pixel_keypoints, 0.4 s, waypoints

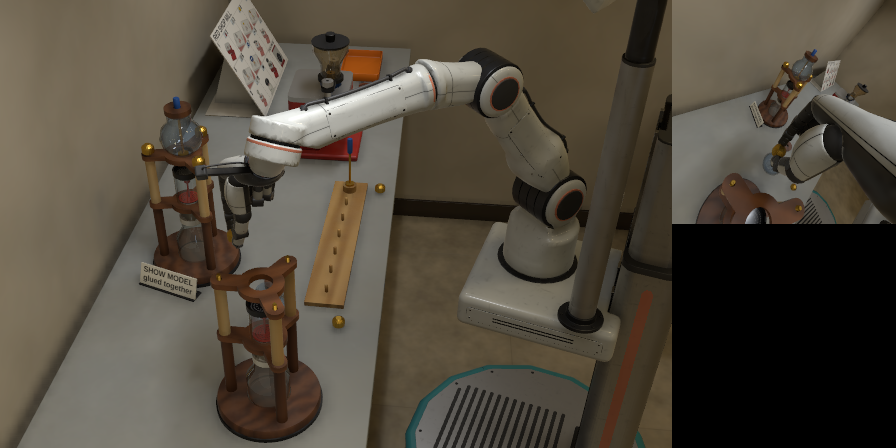R -184 11 1510, -10 82 56, -33 -56 76, 10, tips 23 43 176, 23 86 178, 10 64 89, -15 61 79, -31 59 72. Base. Camera 1244, -1 -81 -59

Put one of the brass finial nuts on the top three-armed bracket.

R383458451383550455381540450t501510498i501490497m500500500r500501500l501500500 B500500500
